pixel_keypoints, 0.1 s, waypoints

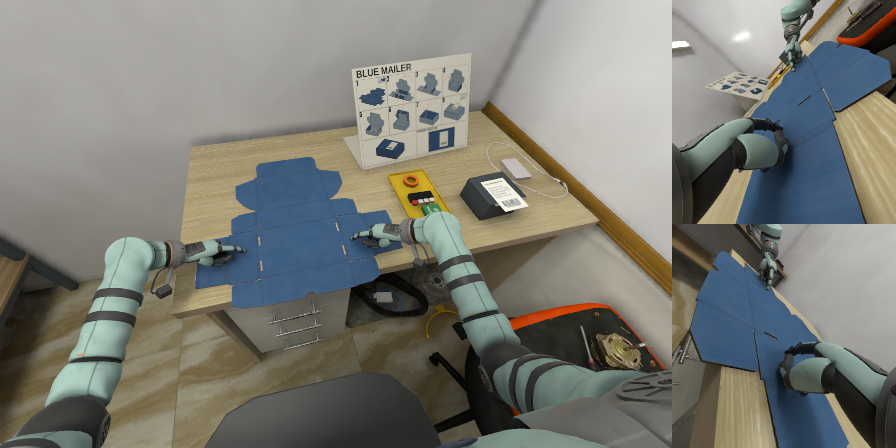R 100 60 744, -24 50 83, -87 -49 4, 0, tips 28 66 80, 25 97 100, 5 34 53. L -293 98 703, 17 47 87, -78 60 -17, 0, tips 28 -65 79, 24 -97 100, 5 -33 54. Base. Head -12 47. Camera 620, 2 -60 -80

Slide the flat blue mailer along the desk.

R554508488540543489534537489t500501499i501491503m500500500 L359534493384565492391559491t500499500i502509503m500500500 B500500500 E503499
